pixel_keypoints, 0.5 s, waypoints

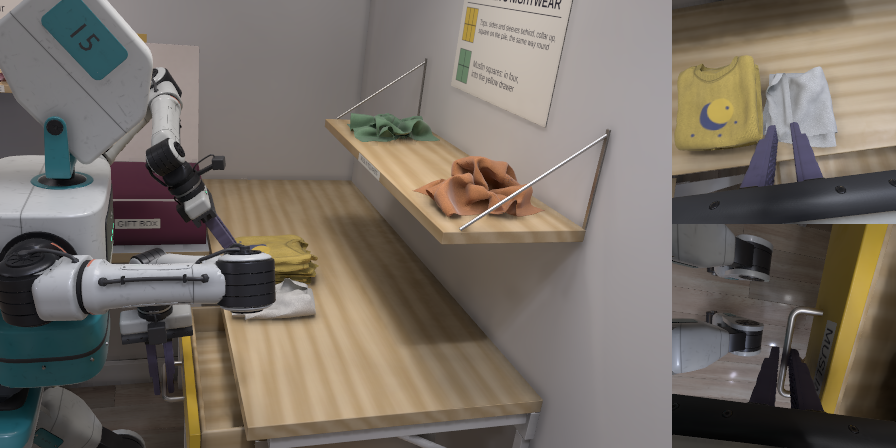R -339 319 1289, 0 93 38, 97 -9 24, 15. L -217 62 1420, 47 76 45, 25 38 -89, 20. Base. Camera 1504, 9 -93 -36

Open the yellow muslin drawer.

R317661498313741498328739497 L369478500401547500399535500 B500500500
